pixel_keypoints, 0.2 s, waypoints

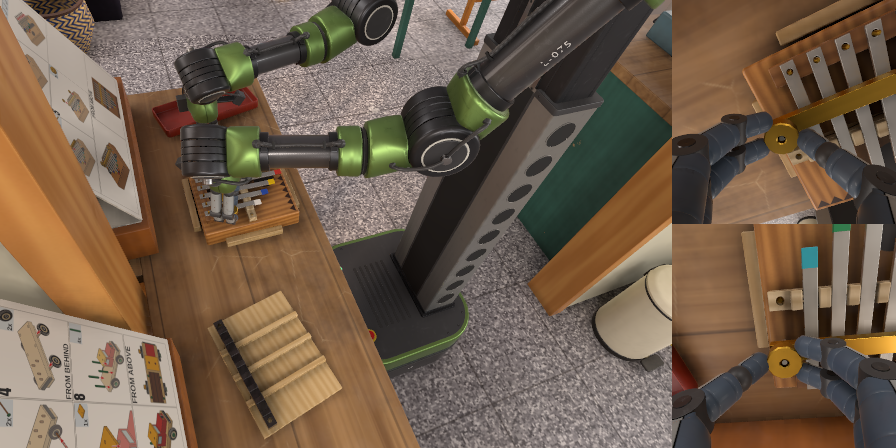R -279 -177 980, -11 58 81, 38 77 -51, 19, tips 0 -19 145, 12 17 146, -12 16 146. L -208 -32 885, -12 58 80, 13 -79 59, 19, tips 0 19 145, 12 -17 146, -12 -18 146. Base. Camera 808, 12 -58 -81

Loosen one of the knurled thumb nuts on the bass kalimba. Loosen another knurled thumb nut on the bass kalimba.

R365312498368374492377382505t500514495i500491497m500492497 L389412500392467494396481506t500488496i500508497m500509497 B500500500
